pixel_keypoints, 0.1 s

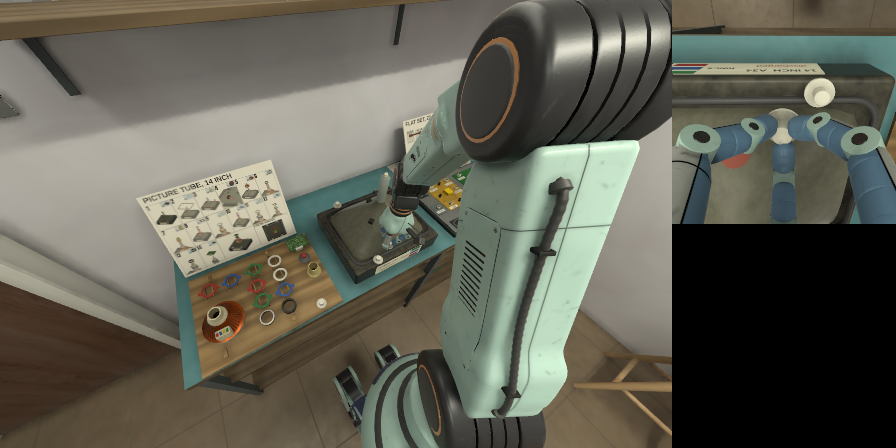R 169 56 710, -1 64 77, -100 -3 1, 10, tips 0 -14 146, 10 6 145, -12 6 145. Base. Camera 739, 0 -63 -77

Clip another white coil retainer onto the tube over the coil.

R576475508570513507563513507t500509496i491494495m509494495
